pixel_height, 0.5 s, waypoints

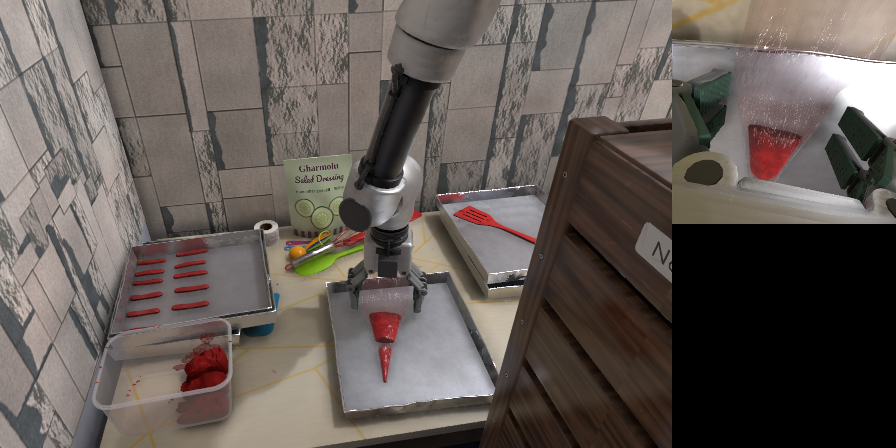R 82 603 634, 1 100 0, 99 -1 -11, 100. Camera 624, -1 56 83, 100 2 0

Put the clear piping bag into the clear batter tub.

R384299020500501500460
